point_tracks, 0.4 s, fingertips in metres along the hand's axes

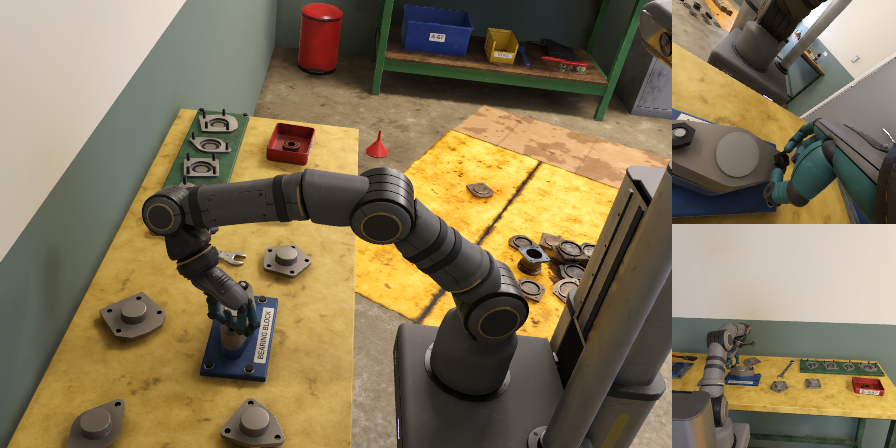R -164 166 1060, -8 82 57, 84 36 -40, 15, tips 14 20 90, 14 59 92, 6 37 62. Base. Camera 836, 11 -81 -58
0: (230.6, 269.0, 0.992)
1: (222.5, 323.7, 1.067)
2: (239.9, 333.1, 1.053)
3 thumb: (0.014, 0.020, 0.090)
4 index: (0.014, 0.059, 0.092)
5 middle: (0.006, 0.037, 0.062)
base: (0.000, 0.000, 0.000)

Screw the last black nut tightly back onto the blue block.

0: (230.5, 269.3, 0.992)
1: (224.2, 325.0, 1.066)
2: (238.1, 332.4, 1.055)
3 thumb: (0.015, 0.025, 0.090)
4 index: (0.015, 0.054, 0.092)
